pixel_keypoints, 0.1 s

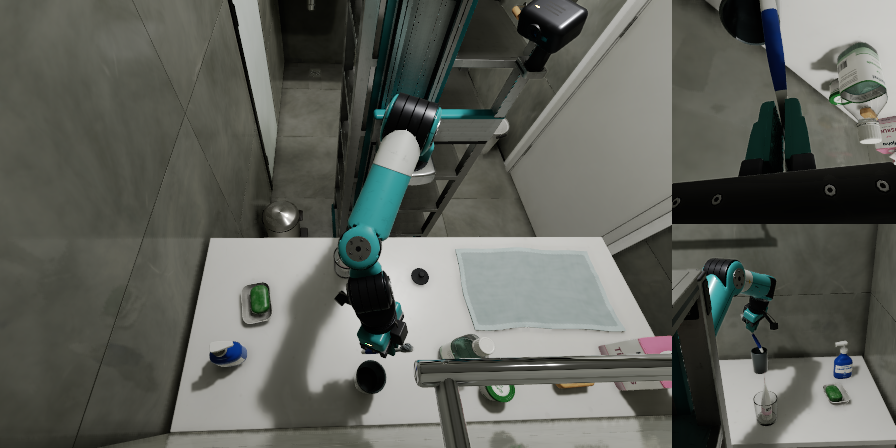R 108 254 635, 27 74 62, 50 -65 57, 7. Camera 915, 4 -51 -86

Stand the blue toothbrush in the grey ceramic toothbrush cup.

R531643468546701461552688454
